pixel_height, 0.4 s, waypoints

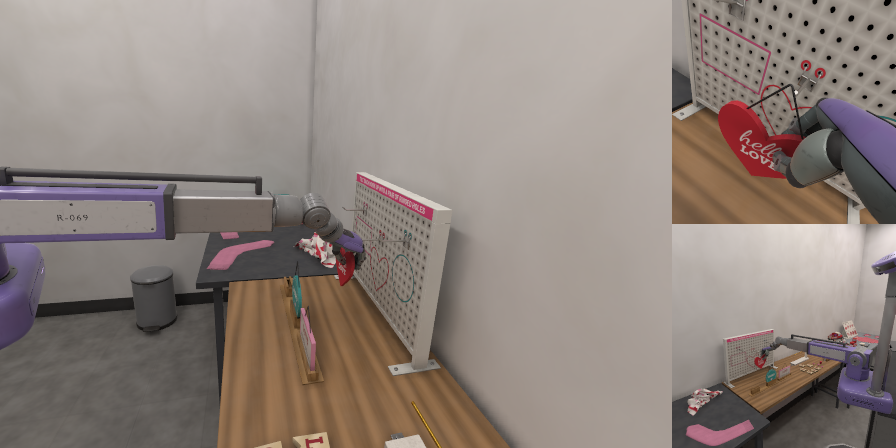R 46 373 873, -5 95 32, 92 -8 39, 5, tips 16 46 119, 23 67 123, 4 65 126, -13 68 119, -27 70 108. Base. Camera 567, 2 29 96, 100 -6 0

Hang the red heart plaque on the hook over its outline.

R352259195500501505495t501510495i500495499m500496499l500499500
